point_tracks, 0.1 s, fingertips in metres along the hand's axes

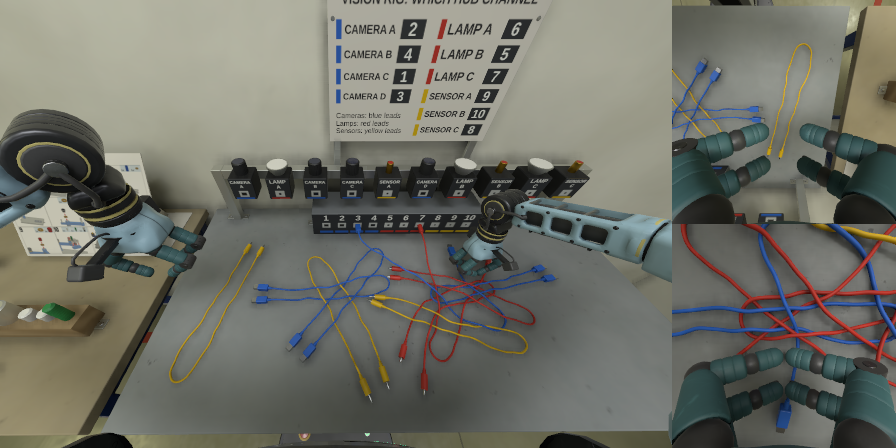R 376 134 628, 3 78 62, -98 14 -14, 1, tips 19 -8 108, 19 9 108, -19 9 108, -19 -9 108. L -287 77 392, 0 69 72, -100 0 0, 25, tips 19 21 109, 19 -21 109, -19 -21 109, -19 21 109. Base. Head 0 47. Camera 575, 0 -68 -73
0: (485.8, 239.4, 0.554)
1: (472.4, 270.2, 0.630)
2: (465.7, 271.5, 0.627)
3 thumb: (0.019, -0.008, 0.108)
4 index: (0.019, 0.009, 0.108)
5 middle: (-0.019, 0.009, 0.108)
6 ring: (-0.019, -0.009, 0.108)
10: (124.4, 218.6, 0.305)
11: (158.3, 266.8, 0.392)
12: (184.1, 266.9, 0.392)
13 thumb: (0.019, 0.021, 0.109)
14 index: (0.019, -0.021, 0.109)
15 middle: (-0.019, -0.021, 0.109)
16 ring: (-0.019, 0.021, 0.109)
base: (0.000, 0.000, 0.000)
head: (0.000, 0.815)

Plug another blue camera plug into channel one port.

0: (494.2, 238.5, 0.528)
1: (479.5, 266.0, 0.615)
2: (465.7, 268.6, 0.610)
3 thumb: (0.019, -0.019, 0.109)
4 index: (0.019, 0.020, 0.109)
5 middle: (-0.019, 0.021, 0.109)
6 ring: (-0.019, -0.021, 0.109)
10: (123.9, 218.9, 0.304)
11: (157.9, 267.1, 0.391)
12: (184.0, 267.1, 0.391)
16 ring: (-0.019, 0.020, 0.109)
